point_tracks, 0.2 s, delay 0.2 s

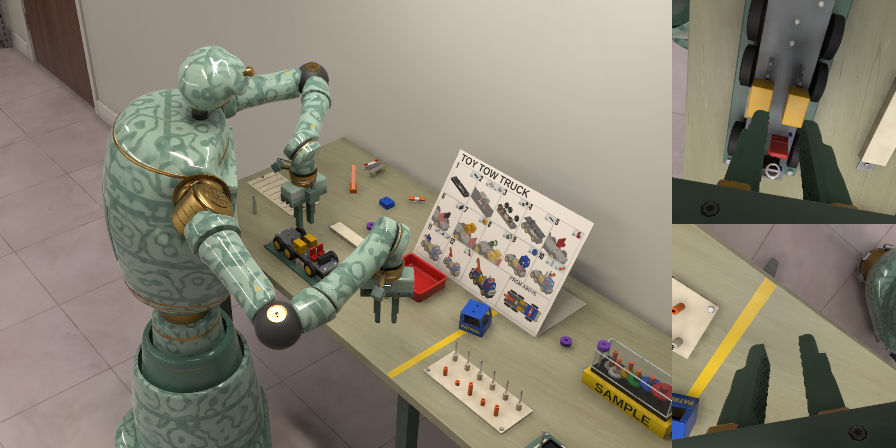R 107 199 1875, 1 81 58, -100 -1 4, 24. L -79 -8 2218, 1 82 58, 78 -37 51, 24. Base. Camera 1410, 0 -81 -58
0: (386.2, 271.8, 1.805)
1: (395.0, 315.5, 1.874)
2: (374.7, 315.1, 1.876)
10: (302.5, 180.0, 2.149)
11: (310.7, 216.7, 2.229)
12: (297.0, 222.9, 2.207)
base: (0.000, 0.000, 0.000)

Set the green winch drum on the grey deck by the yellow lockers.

0: (386.2, 271.7, 1.805)
1: (395.0, 315.4, 1.874)
2: (374.7, 315.1, 1.876)
10: (313.8, 161.7, 2.160)
11: (321.5, 198.6, 2.242)
12: (308.1, 204.7, 2.219)
